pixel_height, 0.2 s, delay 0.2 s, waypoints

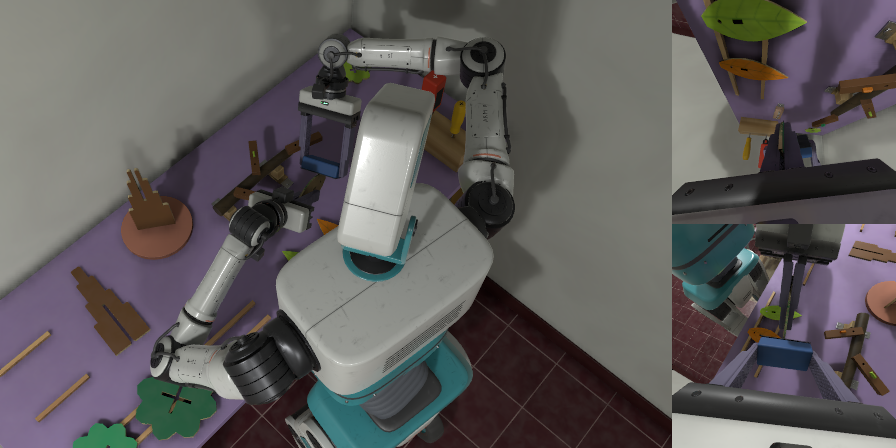R -8 1250 858, -9 85 -52, -88 18 44, 89. L -33 1271 791, 44 61 65, -88 17 43, 3. Base. Camera 1422, 1 87 49, 100 -2 0

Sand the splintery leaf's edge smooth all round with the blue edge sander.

R322166173500499500490 L312193152502500498498 B500500500
